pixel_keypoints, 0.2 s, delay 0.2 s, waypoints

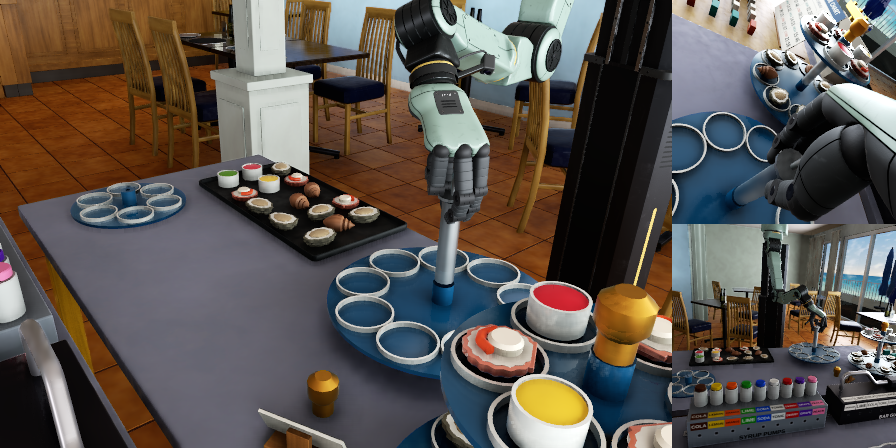R 164 -25 795, -1 91 42, 18 42 -89, 17, tips 19 35 148, 32 69 150, 9 74 150, -13 48 74. Base. Camera 517, 1 -90 -43

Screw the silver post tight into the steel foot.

R625345502619467492612474513t505536486i495481493m498478489r500502494 B499500500
